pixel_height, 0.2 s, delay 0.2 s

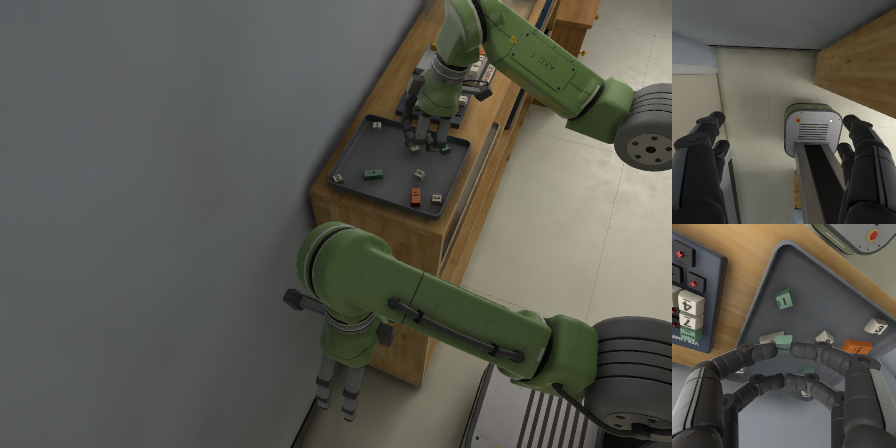R 81 701 665, -30 95 -1, 8 1 -100, 12, tips 18 -13 131, 18 15 131, -18 6 130, -18 -7 130. L -32 686 248, 0 100 0, 43 0 90, 126, tips 18 74 147, 18 -74 147, -18 -74 147, -18 74 147. Base. Camera 749, -8 82 56, 100 9 0

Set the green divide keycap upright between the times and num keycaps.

R415116048501437499488t500503498i500495498m500498499r500502499 L359356063 B500500500
